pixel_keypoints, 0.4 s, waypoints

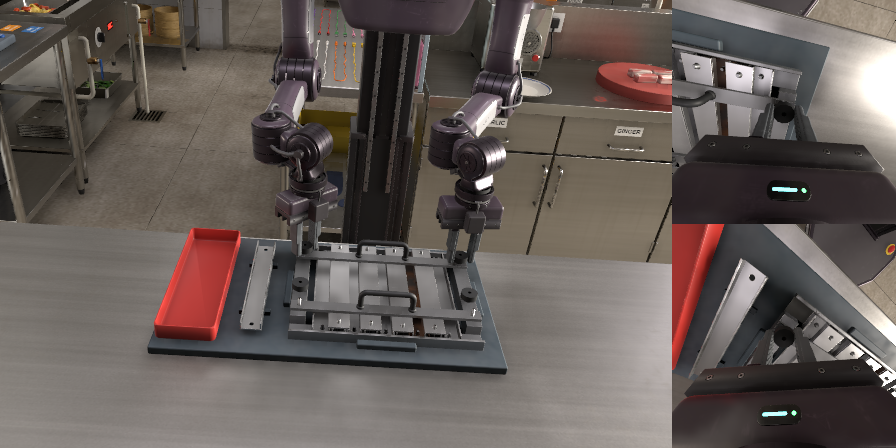R -60 40 1211, -7 85 53, 76 -30 57, 28. L 240 60 1218, -7 85 52, 99 0 12, 29. Base. Camera 739, 7 -85 -52

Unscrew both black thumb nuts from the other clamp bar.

R471448500453527515484533486 L634464499636554484610534516 B500500500
